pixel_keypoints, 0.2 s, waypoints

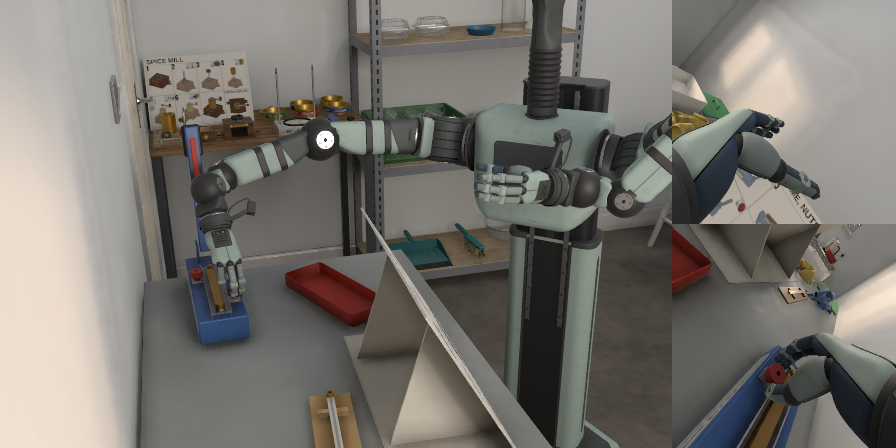R -201 125 1508, 5 93 37, 34 34 -88, 31, tips 12 17 104, 20 61 105, 5 61 105, -8 35 52. L 239 -82 1251, -97 -20 12, 18 -28 94, 81, tips 13 10 103, 18 -89 104, 3 -89 105, -11 -90 102. Base. Camera 755, -4 -93 -37

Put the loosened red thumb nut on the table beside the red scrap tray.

R392509500395586498401600502t500500500i500501501m500499500r500499502 L718444500 B500500500
